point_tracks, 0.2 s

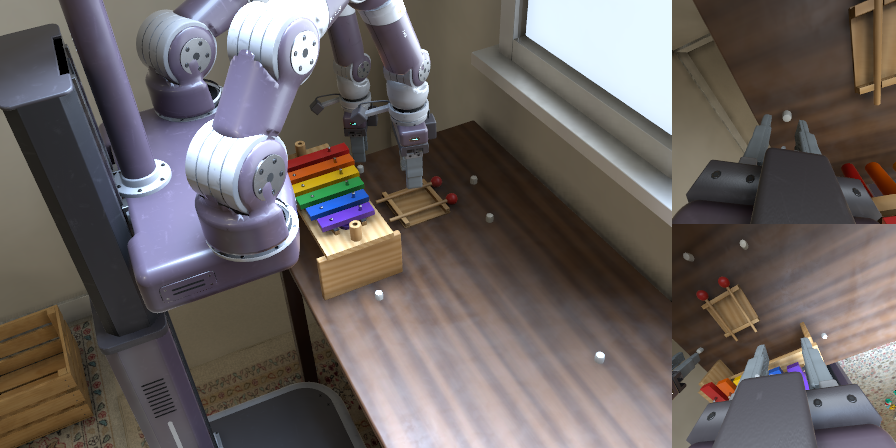R 141 -97 1347, 10 75 65, 12 64 -76, 48. L 56 -169 1673, 10 75 65, -14 66 -74, 36. Base. Camera 1743, -10 -75 -65
0: (407.9, 117.3, 1.269)
1: (406.7, 160.9, 1.373)
2: (413.8, 182.4, 1.321)
10: (355.0, 105.9, 1.595)
11: (357.9, 157.3, 1.652)
12: (360.6, 143.3, 1.693)
base: (0.000, 0.000, 0.000)

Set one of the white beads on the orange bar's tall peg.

0: (408.0, 117.3, 1.269)
1: (406.8, 161.0, 1.373)
2: (414.0, 182.4, 1.322)
10: (355.0, 112.6, 1.601)
11: (357.9, 163.5, 1.659)
12: (360.6, 149.4, 1.700)
